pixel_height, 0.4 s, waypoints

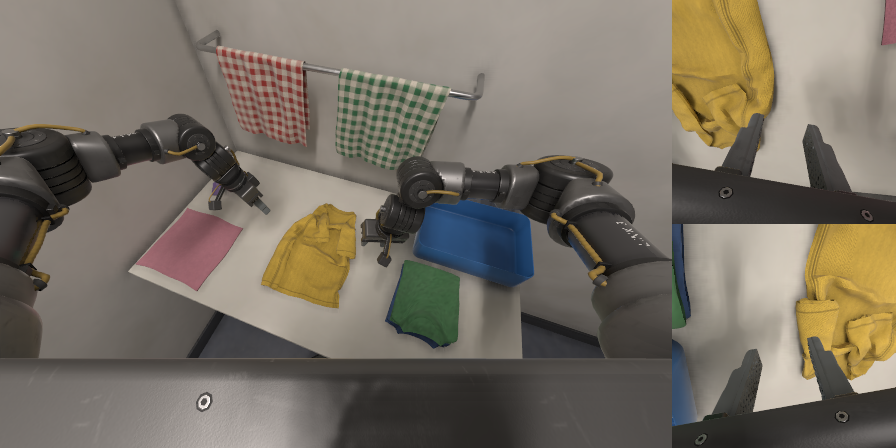R 108 620 355, -15 96 22, -99 -14 -4, 45. L -231 607 475, 30 95 7, -69 16 70, 39. Base. Head 0 56. Camera 759, 0 83 56, 100 0 0

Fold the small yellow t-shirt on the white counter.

R356240100491509494507 L261206151 B500500500
